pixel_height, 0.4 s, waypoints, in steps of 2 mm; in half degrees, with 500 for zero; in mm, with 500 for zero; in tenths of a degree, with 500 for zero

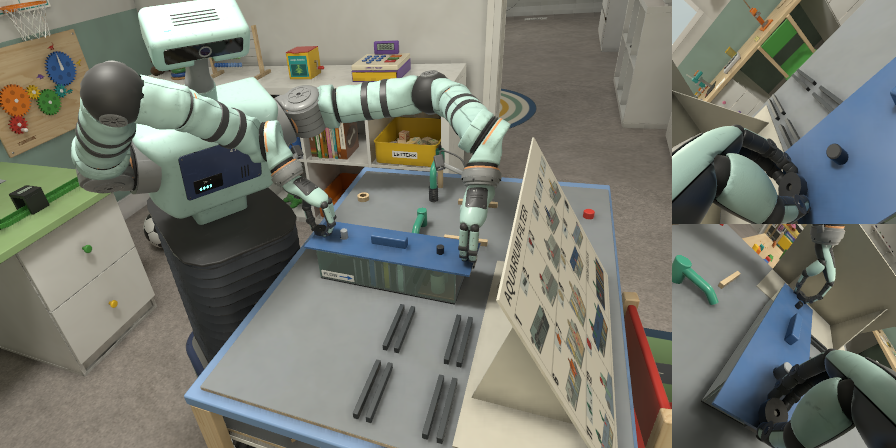R -89 507 812, 0 100 0, 79 0 -62, 19, tips 13 22 105, 21 52 106, 5 53 105. L 178 507 691, 0 100 0, 29 0 96, 19, tips 14 -24 104, 20 -55 105, 5 -56 105. Base. Camera 1364, -6 52 85, 99 11 0

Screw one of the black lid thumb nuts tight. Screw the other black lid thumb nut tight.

R320227428500476501505t500497500i500503500m500503500 L468249428501477500504t500502500i500498500m500498500 B500500500
